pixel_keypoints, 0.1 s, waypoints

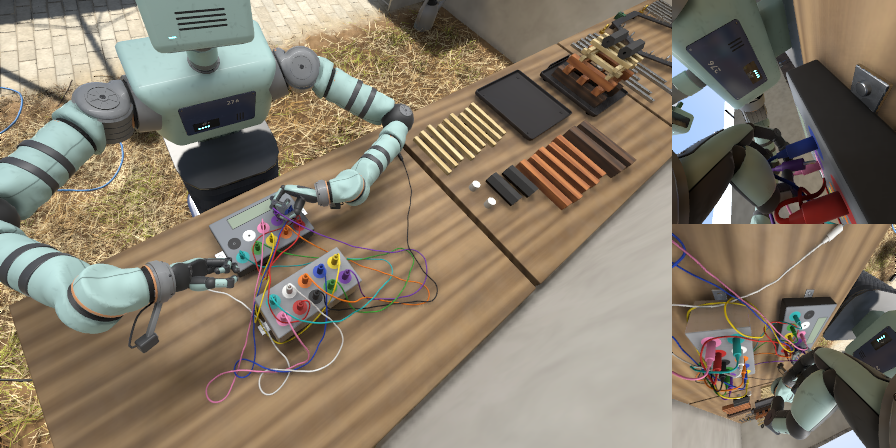R -171 89 558, 97 4 24, -21 -32 92, 10, tips 14 23 90, 15 56 91, 6 36 62. L -152 -22 768, -66 75 -5, 75 67 2, 0, tips 12 -29 91, 21 -45 92, 5 -38 52. Base. Camera 1584, 14 -46 -88

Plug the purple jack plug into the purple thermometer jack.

R331571500404579496405566505t500500500i499501500m500500500 L471433494440488500436483500t504490495i496508495m500500500 B500500500
